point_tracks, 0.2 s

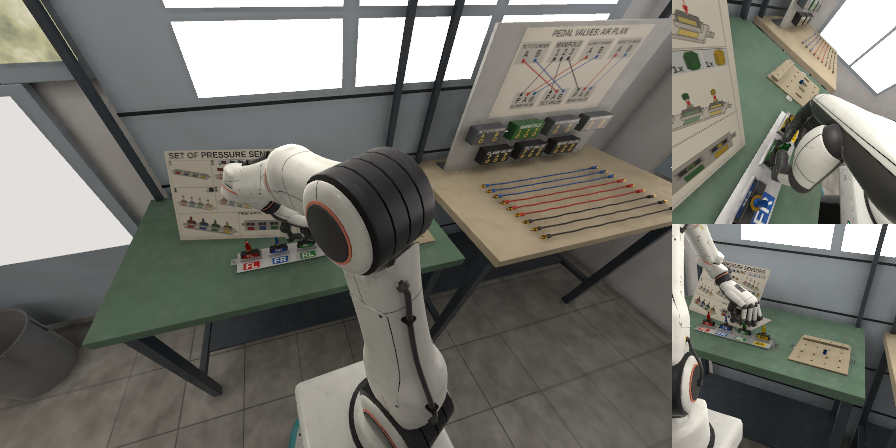R -98 47 779, -1 72 69, 95 -22 24, 6, tips 25 46 155, 25 87 157, 9 62 104, -14 58 91, -31 56 81. Base. Camera 1492, 0 -72 -70
0: (301.6, 209.5, 0.695)
1: (300.9, 238.4, 0.775)
2: (308.9, 236.5, 0.782)
3: (0.025, 0.046, 0.155)
4: (0.025, 0.087, 0.157)
5: (0.009, 0.062, 0.104)
6: (-0.014, 0.058, 0.091)
7: (-0.031, 0.056, 0.081)
base: (0.000, 0.000, 0.000)

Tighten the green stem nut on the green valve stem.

0: (301.4, 209.3, 0.694)
1: (301.7, 239.3, 0.771)
2: (308.0, 235.1, 0.785)
3: (0.025, 0.047, 0.155)
4: (0.026, 0.086, 0.156)
5: (0.009, 0.062, 0.105)
6: (-0.014, 0.058, 0.093)
7: (-0.030, 0.056, 0.083)
base: (0.000, 0.000, 0.001)
